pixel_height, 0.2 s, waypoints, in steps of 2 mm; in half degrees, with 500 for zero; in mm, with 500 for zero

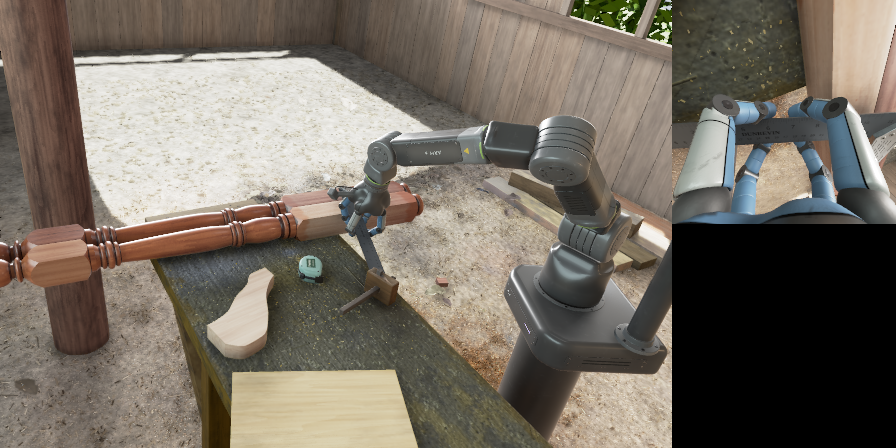R 138 719 1188, -14 96 25, 51 -15 85, 26, tips 0 -23 142, 19 -1 140, -1 19 141, -19 1 140. Camera 1592, 6 51 86, 99 -12 0

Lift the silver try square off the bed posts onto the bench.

R357225440499501500474t500515495i481501492m501480491r520499491
